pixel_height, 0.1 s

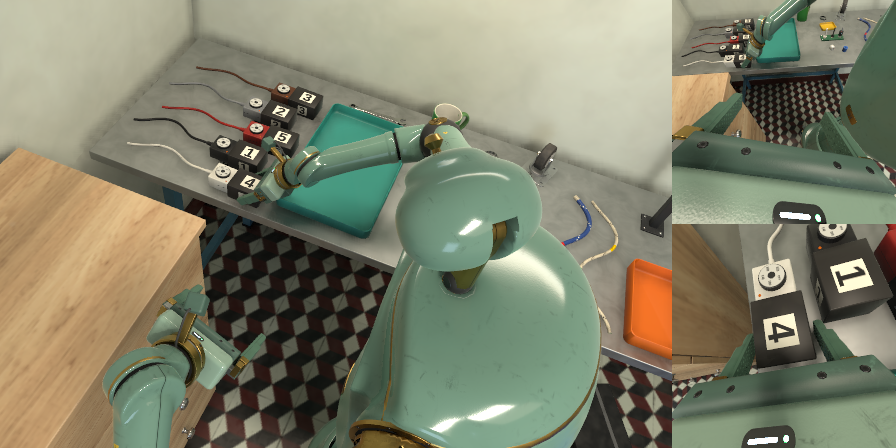R -79 1066 934, -64 72 27, 38 0 92, 78. L -71 772 417, 34 55 76, 83 21 -52, 110. Camera 1092, 10 78 62, 99 -12 0

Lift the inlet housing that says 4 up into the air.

R250188022500500500500 L225317319500500500500
